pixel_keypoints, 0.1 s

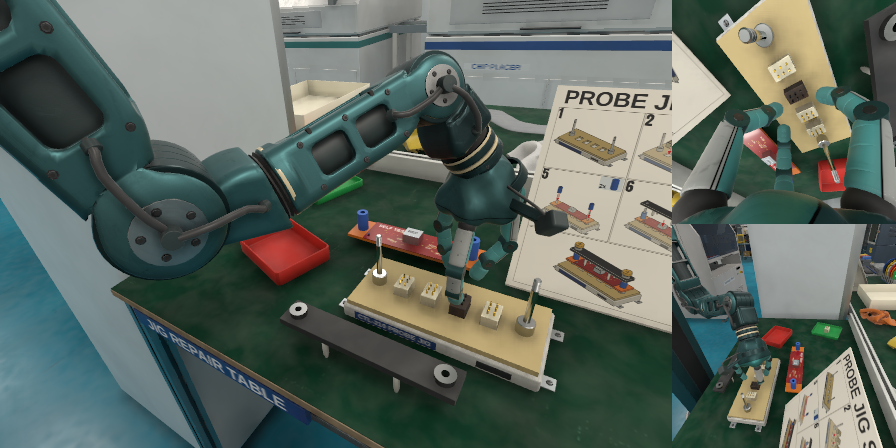R 174 60 490, 8 84 54, -100 4 7, 44, tips 0 -10 153, 44 25 152, -26 15 157. Base. Camera 408, -8 -84 -53

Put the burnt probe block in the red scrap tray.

R642445501653565501607567500t500501500i500500500m504498499 B500500500
